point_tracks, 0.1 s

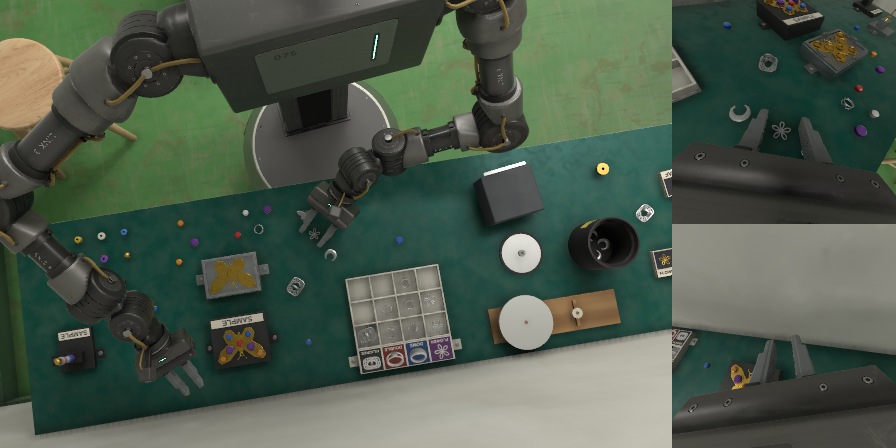R -299 332 1181, 40 76 51, -87 50 -5, 22. L -53 25 1339, -50 69 53, -78 -62 7, 44. Base. Camera 1354, 0 -11 -99
0: (157.8, 346.2, 1.119)
1: (199.4, 378.6, 1.182)
2: (181.4, 389.1, 1.180)
10: (337.7, 197.2, 1.275)
11: (301.6, 225.1, 1.341)
12: (322.7, 242.0, 1.336)
base: (0.000, 0.000, 0.000)

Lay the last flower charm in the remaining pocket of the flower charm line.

0: (158.0, 346.2, 1.119)
1: (199.6, 378.6, 1.182)
2: (181.7, 389.1, 1.180)
10: (337.7, 197.6, 1.281)
11: (301.7, 225.4, 1.347)
12: (322.8, 242.2, 1.343)
